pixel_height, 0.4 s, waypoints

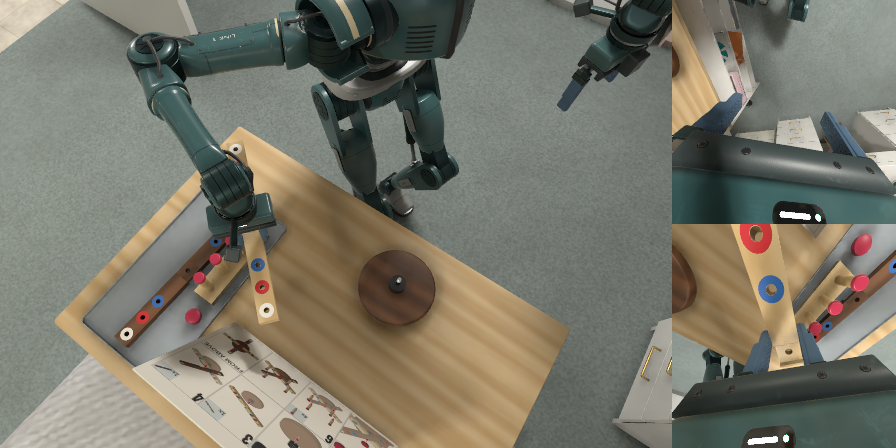R -177 790 322, 0 100 -1, -97 0 -25, 36. L 459 654 562, 0 100 0, 83 0 56, 110. Base. Camera 965, -2 91 40, 100 2 0

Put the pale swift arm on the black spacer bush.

R329249156500462499490 L587087312 B500500500
